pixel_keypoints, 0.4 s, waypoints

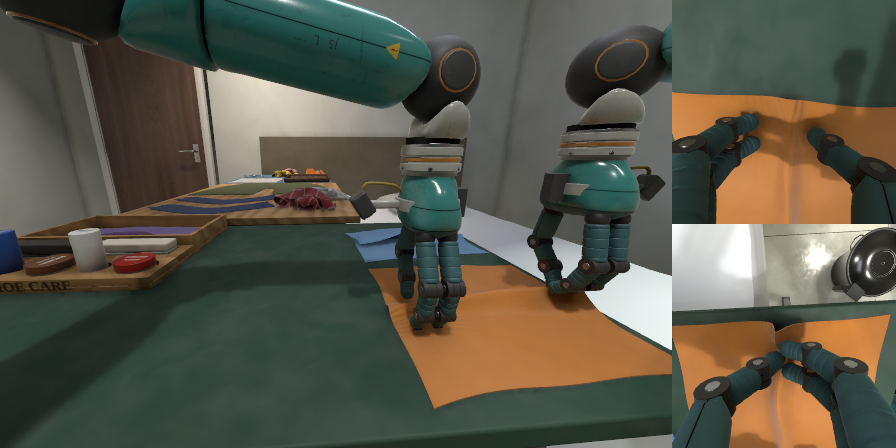R 281 71 316, 0 97 25, 8 25 -96, 0, tips 0 -8 145, 12 4 145, -12 5 145. L 97 90 304, 0 97 26, -9 -26 96, 44, tips 0 30 147, 12 -31 148, -12 -30 148. Base. Head 0 15. Camera 984, 0 -97 -26

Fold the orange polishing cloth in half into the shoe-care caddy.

R746439500t500501500i500499500m500499500 L589465496575604442584622558t500479498i500516499m500518499 B500500500
